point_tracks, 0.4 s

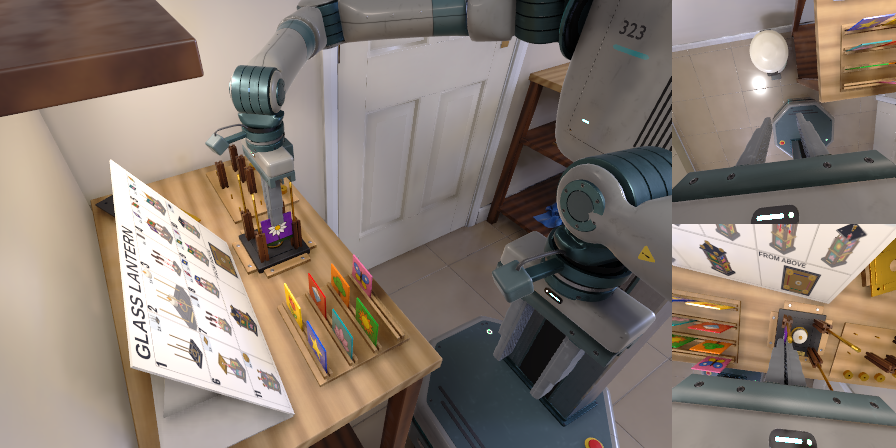R -120 -13 794, 1 75 66, -50 -57 65, 2. L 226 173 485, 1 75 66, -50 -57 65, 46. Base. Camera 630, -1 -75 -66
0: (267.4, 164.8, 0.715)
1: (276.8, 219.3, 0.787)
2: (272.4, 213.2, 0.801)
10: (557.4, 304.7, 0.406)
11: (501.1, 345.4, 0.506)
12: (545.0, 388.8, 0.463)
base: (0.000, 0.000, 0.000)

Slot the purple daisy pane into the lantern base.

0: (269.6, 178.8, 0.735)
1: (278.2, 230.6, 0.807)
2: (274.2, 224.9, 0.820)
10: (557.6, 304.5, 0.406)
11: (501.3, 345.2, 0.506)
12: (545.2, 388.6, 0.464)
